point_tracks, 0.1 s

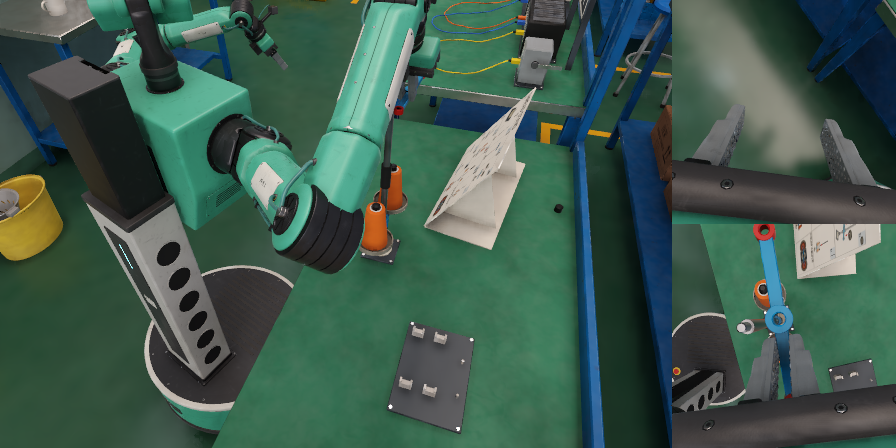R 134 -248 848, 18 42 89, 92 26 -31, 11. L -198 -570 1573, 47 42 77, 45 64 -62, 68. Base. Camera 921, -2 -70 -71
0: (403.0, 41.7, 0.741)
1: (398.0, 90.1, 0.853)
2: (413.7, 92.8, 0.843)
10: (257.9, 34.6, 1.480)
11: (283.3, 65.5, 1.545)
12: (273.9, 55.1, 1.600)
base: (0.000, 0.000, 0.000)

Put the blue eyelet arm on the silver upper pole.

0: (399.5, 33.3, 0.736)
1: (395.7, 83.0, 0.847)
2: (406.1, 84.4, 0.842)
10: (257.9, 34.5, 1.480)
11: (283.3, 65.4, 1.545)
12: (273.9, 55.1, 1.600)
